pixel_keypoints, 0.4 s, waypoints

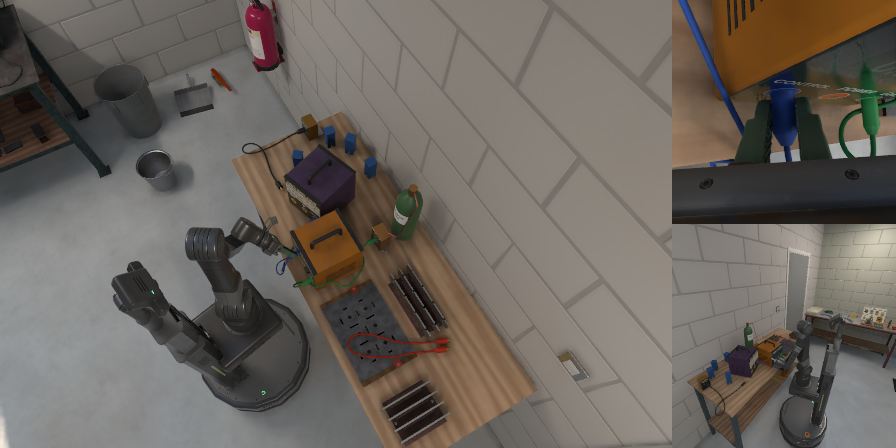R -176 120 1878, 76 45 46, 35 31 -88, 18. Base. Camera 1793, -2 -44 -90

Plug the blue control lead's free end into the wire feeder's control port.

R431524501454540504458547496 B499500500
